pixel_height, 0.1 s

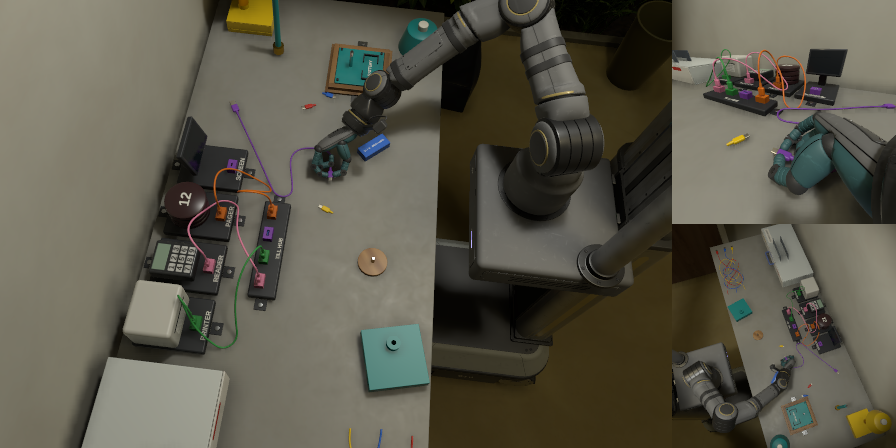R 28 1039 622, 1 71 -71, -100 0 -1, 1, tips 15 29 90, 16 48 91, 5 37 54. Base. Camera 1047, 4 90 44, 100 -4 0

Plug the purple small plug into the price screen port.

R327162071510489500499t501512493i502489493m500501499 B500500500
